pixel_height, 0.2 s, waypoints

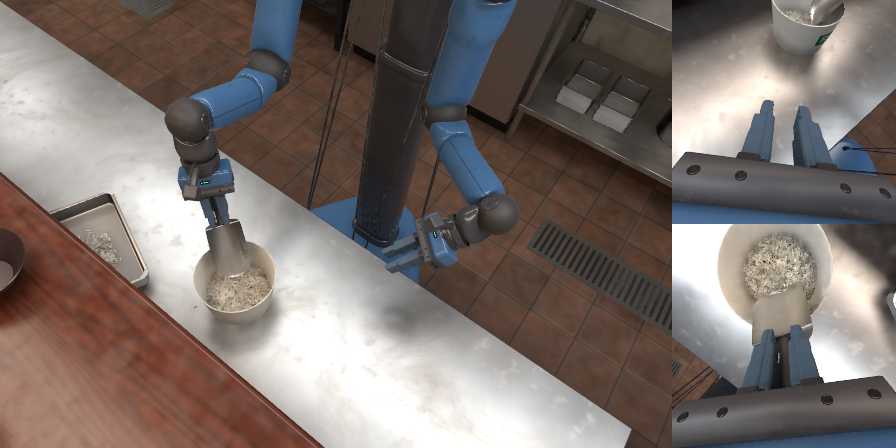R -187 854 585, 14 96 -26, -98 9 -20, 16. L 162 878 515, -78 61 -10, -12 0 99, 24. Camera 1037, 5 83 56, 100 -6 0

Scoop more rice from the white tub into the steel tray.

R221229167509500504484 L391259159
